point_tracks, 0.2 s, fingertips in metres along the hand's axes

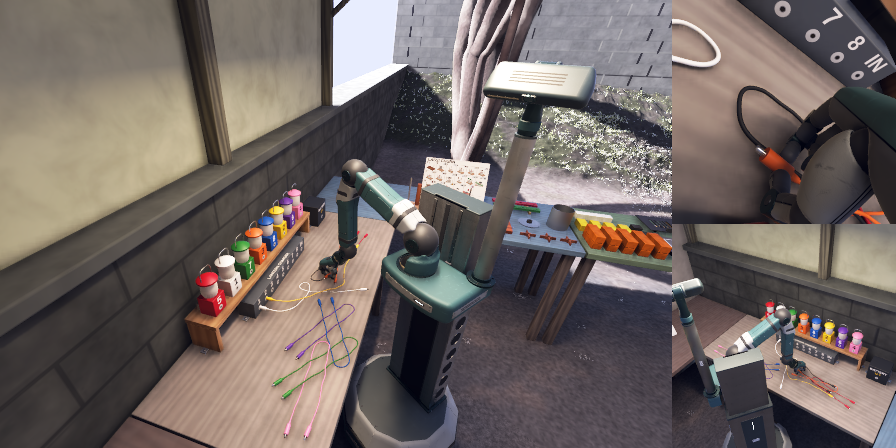R -40 254 1532, 2 84 54, -76 -34 56, 2, tips 17 34 106, 19 58 106, 6 44 67. Base. Camera 1752, 2 -86 -51
0: (325.8, 256.4, 1.467)
1: (328.3, 277.0, 1.526)
2: (325.0, 275.0, 1.538)
3 thumb: (0.017, 0.034, 0.106)
4 index: (0.019, 0.058, 0.106)
5 middle: (0.006, 0.044, 0.067)
base: (0.000, 0.000, 0.000)

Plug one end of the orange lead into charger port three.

0: (328.6, 255.7, 1.478)
1: (328.2, 277.6, 1.527)
2: (325.7, 275.5, 1.540)
3 thumb: (0.018, 0.037, 0.105)
4 index: (0.019, 0.057, 0.107)
5 middle: (0.006, 0.044, 0.068)
